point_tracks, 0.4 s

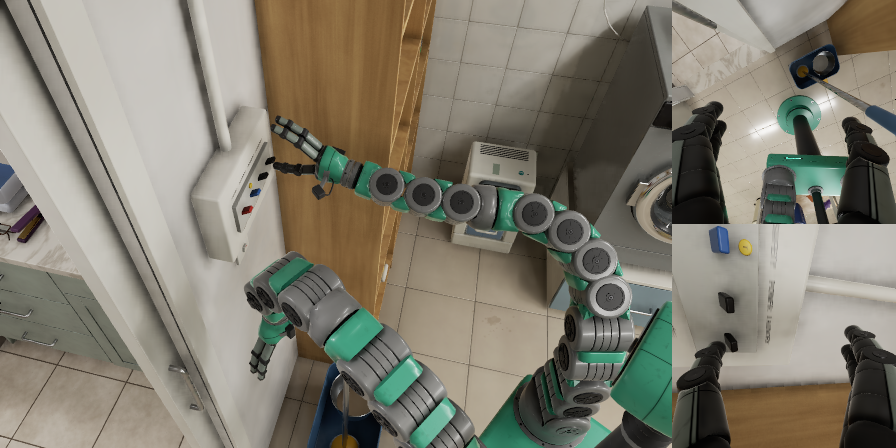R -119 -162 1140, -93 -36 8, 10 -45 -89, 126, tips 0 -75 145, 12 74 147, -12 74 147. L -116 270 1182, 0 64 77, 68 -56 47, 126, tips 0 75 145, 12 -74 147, -12 -74 147. Camera 2242, 0 -64 -77
0: (331.7, 166.3, 1.131)
1: (278.4, 165.2, 1.205)
2: (279.1, 124.9, 1.076)
3: (0.000, -0.075, 0.145)
4: (0.012, 0.074, 0.147)
5: (-0.012, 0.074, 0.147)
10: (277.3, 319.0, 1.090)
11: (305.6, 324.9, 1.216)
12: (257.0, 369.9, 1.148)
13: (0.000, 0.075, 0.145)
14: (0.012, -0.074, 0.147)
15: (-0.012, -0.074, 0.147)

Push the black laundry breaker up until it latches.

0: (370.6, 174.9, 1.133)
1: (314.9, 173.3, 1.207)
2: (320.1, 134.0, 1.077)
3: (0.000, -0.075, 0.146)
10: (277.4, 319.0, 1.090)
11: (305.7, 324.9, 1.216)
12: (257.0, 369.8, 1.148)
